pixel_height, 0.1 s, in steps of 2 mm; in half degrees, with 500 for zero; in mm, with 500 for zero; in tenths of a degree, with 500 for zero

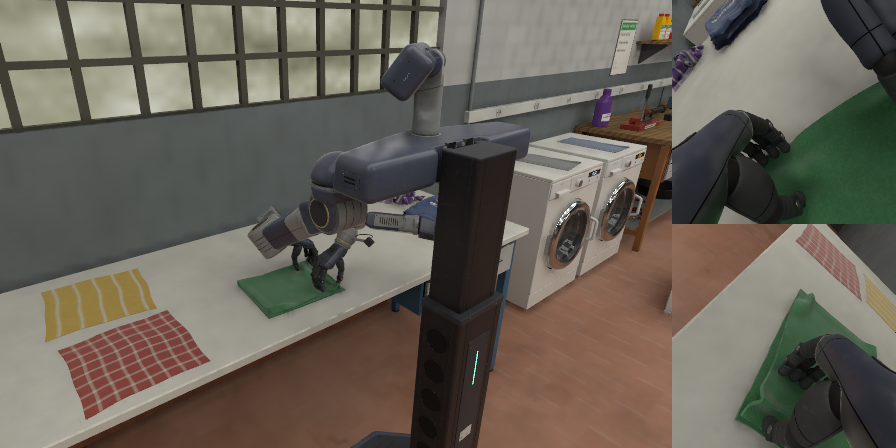R -16 792 1319, -2 100 -2, -81 -3 -59, 48, tips 15 18 124, 21 81 125, 4 82 125, -13 79 122, -27 80 110. L -111 791 1456, 2 100 2, -81 3 -59, 47, tips 15 -18 124, 21 -79 126, 4 -81 125, -13 -79 121, -27 -80 110. Base. Camera 1611, 0 40 92, 100 0 0

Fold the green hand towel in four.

R329285408500500500457t503530492i500482497m500489499r500496500l500497500 L303265409500500500457t503470492i500518497m500512498r500505500l500505500 B500500500
